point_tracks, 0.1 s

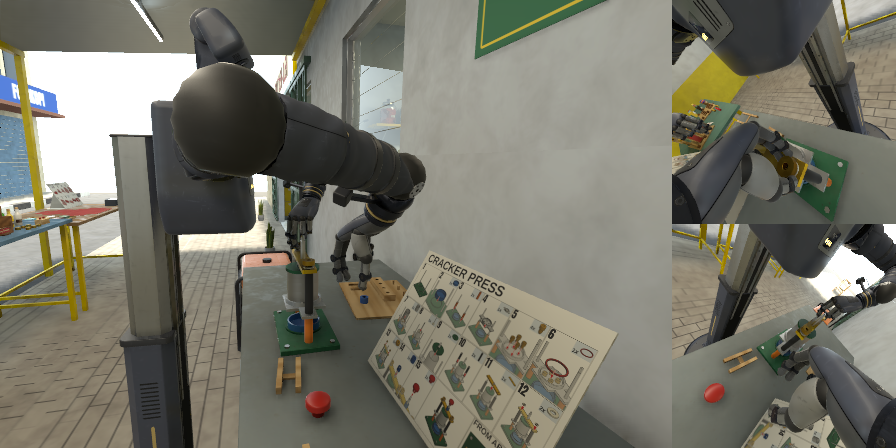R 31 103 652, -1 98 17, -56 -15 81, 43, tips 14 18 124, 24 76 126, 6 76 125, -10 40 66, -21 39 60. L -111 56 1012, -1 98 17, 39 -16 91, 26, tips 14 -25 125, 24 -65 126, 6 -67 126, -10 -41 66, -21 -39 60. Base. Camera 466, 1 -98 -17
0: (352.6, 214.7, 0.631)
1: (361.9, 282.2, 0.626)
2: (342.0, 273.1, 0.677)
3: (0.014, 0.018, 0.124)
4: (0.024, 0.076, 0.126)
5: (0.006, 0.076, 0.125)
6: (-0.010, 0.040, 0.066)
7: (-0.021, 0.039, 0.060)
10: (297.0, 201.5, 0.991)
11: (301.0, 240.6, 1.033)
12: (293.3, 243.8, 0.992)
13: (0.014, -0.025, 0.125)
14: (0.024, -0.065, 0.126)
15: (0.006, -0.067, 0.126)
16: (-0.010, -0.041, 0.066)
17: (-0.021, -0.039, 0.060)
base: (0.000, 0.000, 0.000)

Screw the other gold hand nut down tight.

0: (352.9, 214.8, 0.631)
1: (362.3, 282.4, 0.626)
2: (342.2, 273.2, 0.678)
3: (0.015, 0.018, 0.124)
5: (0.007, 0.076, 0.125)
7: (-0.021, 0.039, 0.059)
10: (297.3, 201.7, 0.991)
11: (300.5, 241.5, 1.024)
12: (294.6, 243.4, 0.999)
13: (0.017, -0.043, 0.120)
14: (0.023, -0.059, 0.124)
15: (0.006, -0.062, 0.123)
16: (-0.010, -0.041, 0.064)
17: (-0.021, -0.039, 0.058)
